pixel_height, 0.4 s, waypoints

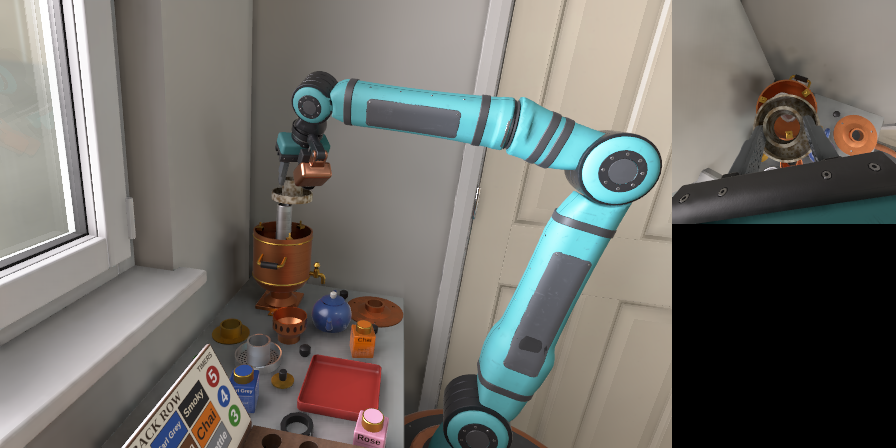R -86 194 945, -21 85 47, 91 0 41, 50. Camera 558, 2 30 95, 100 -8 0

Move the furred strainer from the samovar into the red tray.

R315227286499472500490
